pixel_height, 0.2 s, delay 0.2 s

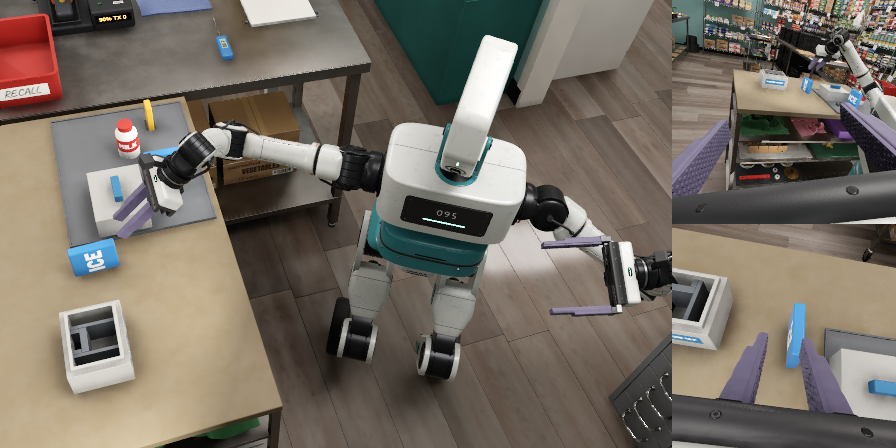R -347 1289 959, -64 73 -23, -35 -1 94, 38. L 564 1193 813, -99 13 -3, -8 -35 93, 128. Base. Camera 1471, 8 79 61, 100 -10 0

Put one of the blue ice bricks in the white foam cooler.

R105232135510497472528 L551277277 B500500500
